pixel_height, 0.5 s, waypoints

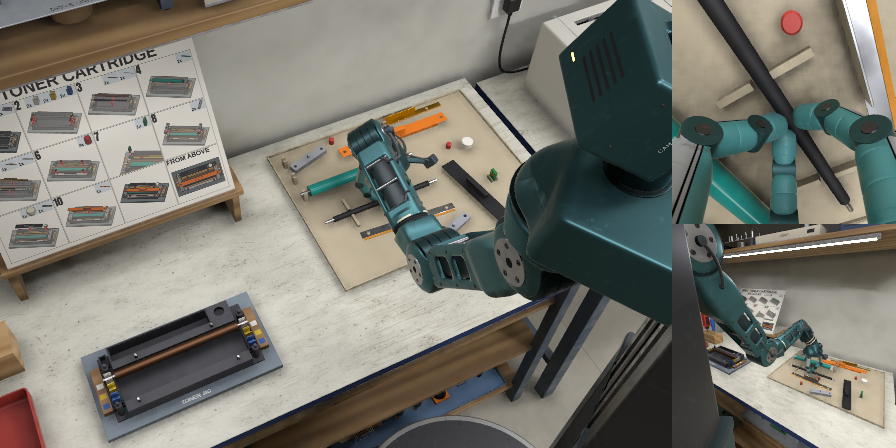R 124 1231 986, 0 100 0, -55 0 -83, 4, tips 0 -6 148, 14 8 152, -7 4 149. Base. Camera 1252, 2 80 60, 100 -3 0

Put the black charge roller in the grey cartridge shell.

R380190039500501500522t500520485i463479468m529483473 B500500500
